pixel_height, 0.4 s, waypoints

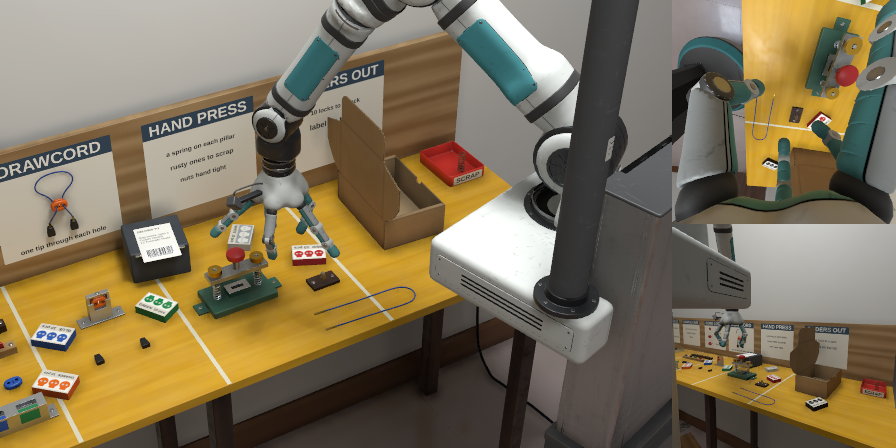R -99 1167 1559, -1 100 0, 24 0 97, 78, tips 0 -48 146, 113 -37 129, 27 38 147, -27 38 147, -112 -36 130. Base. Camera 1370, 0 59 81, 100 0 0

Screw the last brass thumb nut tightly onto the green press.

R282236209500500500503t500499500i500500501m501502500r499501500l499500499 B500500500
